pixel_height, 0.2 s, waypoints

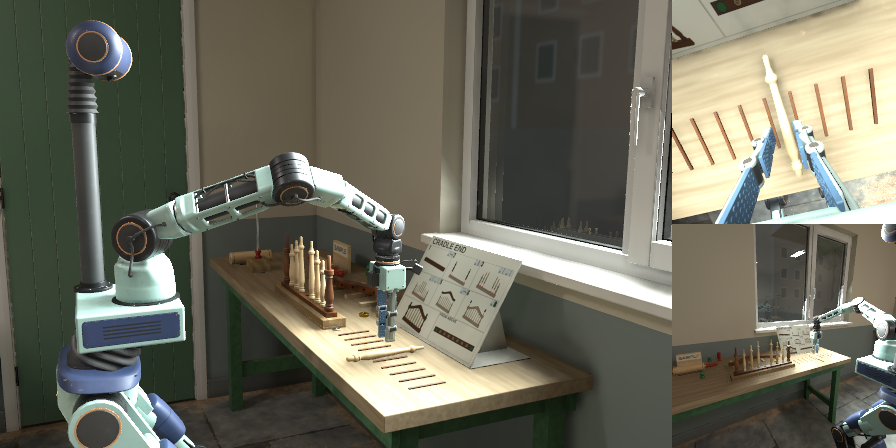R 132 522 1573, 0 100 0, 38 0 -92, 30. Base. Camera 592, 0 15 99, 100 0 0

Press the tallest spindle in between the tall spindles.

R386332067500500500500 B500500500
